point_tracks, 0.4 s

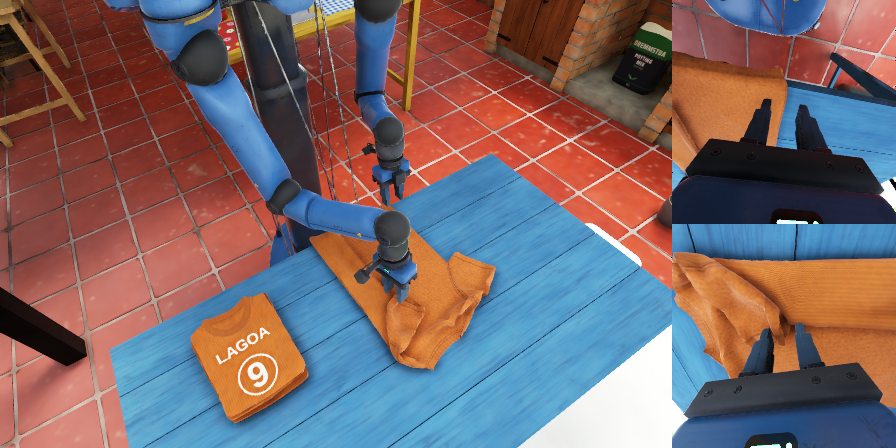R 147 165 937, 14 70 70, -67 -46 59, 32. L 165 -78 1118, 14 70 70, 86 -44 27, 36. Base. Camera 1676, -7 -61 -79
0: (393.0, 259.4, 0.853)
1: (402.9, 296.3, 0.922)
2: (386.8, 284.4, 0.953)
10: (389.6, 163.5, 1.033)
11: (399.1, 192.4, 1.125)
12: (383.5, 200.6, 1.110)
base: (0.000, 0.000, 0.000)

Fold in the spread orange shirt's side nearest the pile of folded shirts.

0: (393.0, 259.2, 0.852)
1: (401.7, 295.1, 0.924)
2: (388.1, 285.1, 0.950)
